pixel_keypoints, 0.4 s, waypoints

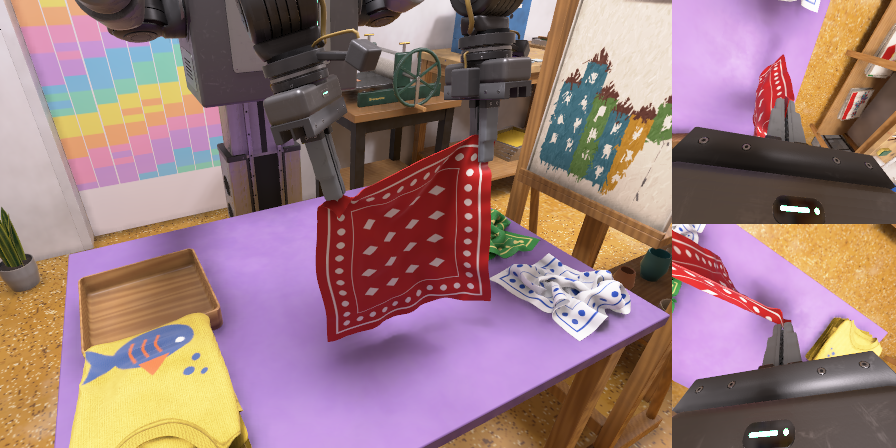R -3 -44 502, 28 89 36, -32 44 -84, 2. L 206 -100 592, 7 95 31, 44 24 -86, 2. Base. Camera 1335, 0 -85 -52

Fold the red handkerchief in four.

R456305535488443544481456539 L639276539639406552631402544
